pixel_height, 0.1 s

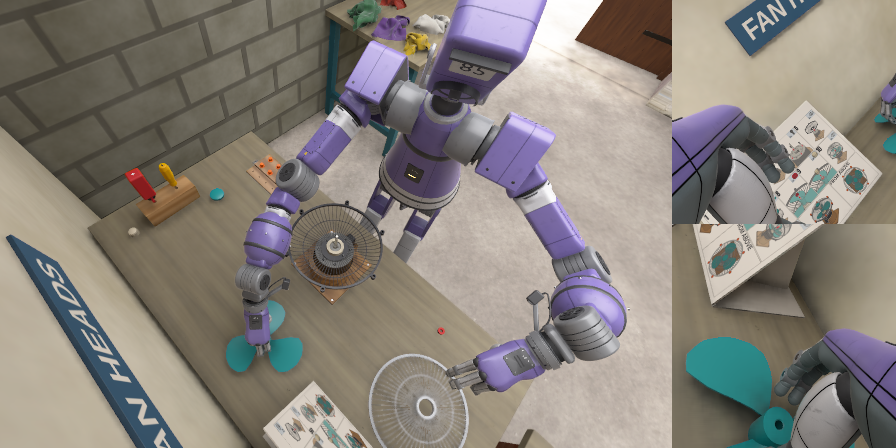R -128 986 188, 1 100 1, 5 1 -100, 48, tips 15 15 124, 24 78 126, 6 78 125, -10 40 66. L 310 676 66, -26 96 -10, 88 28 38, 46, tips 15 -16 124, 24 -77 126, 6 -77 126, -10 -40 66. Base. Camera 1040, 7 86 50, 100 -8 0

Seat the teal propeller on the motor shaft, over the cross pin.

R264336047499500501501t500500500i500501499m500499500 L462371357500500501501t500500500i500500500m500500500r500500499 B500500500
